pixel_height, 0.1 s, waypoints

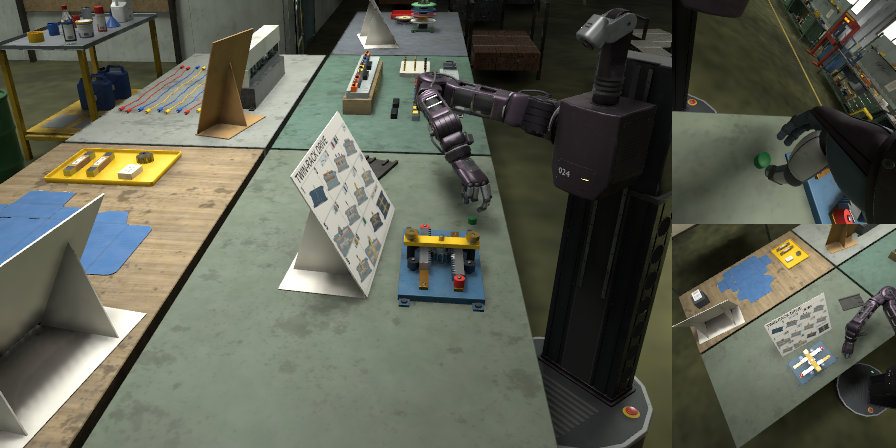R 333 684 1408, 0 100 0, 60 0 -80, 36, tips 13 15 104, 20 64 105, 5 64 105, -8 34 56, -18 33 50. Base. Camera 739, -1 46 89, 100 2 0

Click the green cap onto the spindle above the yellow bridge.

R473204051500500500499t500500500i500499500m500499500r500500500l500500500 B500500500
